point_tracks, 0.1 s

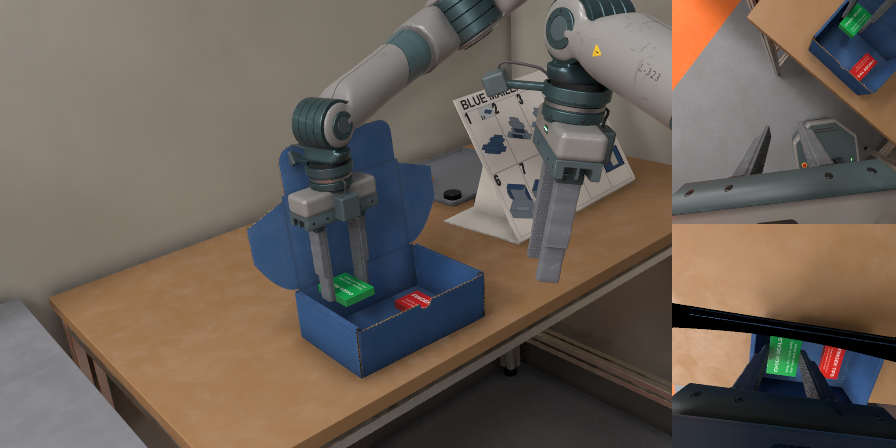R 14 94 1159, 13 92 38, 81 -32 50, 53. L 237 40 855, -7 92 39, 8 -39 92, 50. Base. Camera 1402, -10 -92 -38
0: (334.5, 212.4, 1.114)
1: (325.0, 292.5, 1.141)
2: (362.8, 275.6, 1.178)
10: (562.6, 158.1, 0.808)
11: (537.6, 245.4, 0.887)
12: (548.5, 271.8, 0.823)
base: (0.000, 0.000, 0.000)

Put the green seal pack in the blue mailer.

0: (337.9, 244.6, 1.136)
1: (329.8, 321.1, 1.166)
2: (361.8, 306.4, 1.198)
10: (562.8, 158.0, 0.808)
11: (537.8, 245.2, 0.887)
12: (548.6, 271.7, 0.824)
